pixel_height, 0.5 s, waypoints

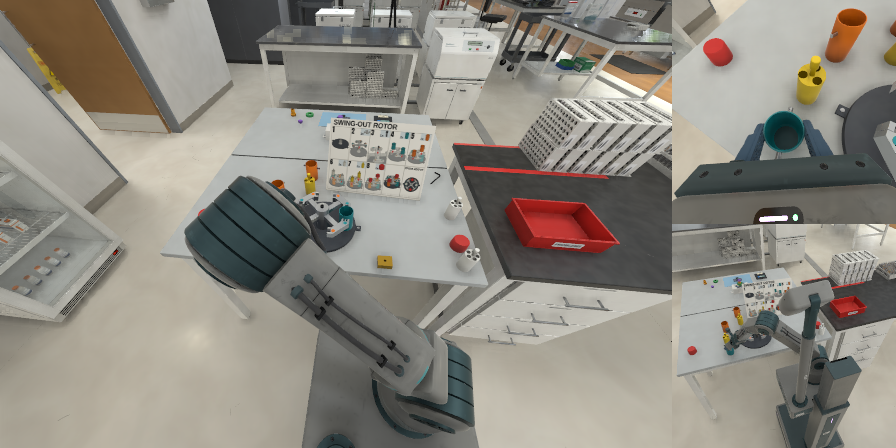R -268 613 485, -32 76 56, 87 0 49, 53. Base. Head 6 50. Camera 689, 0 76 64, 100 0 0

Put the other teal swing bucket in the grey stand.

R258224101500499500490 B500500500
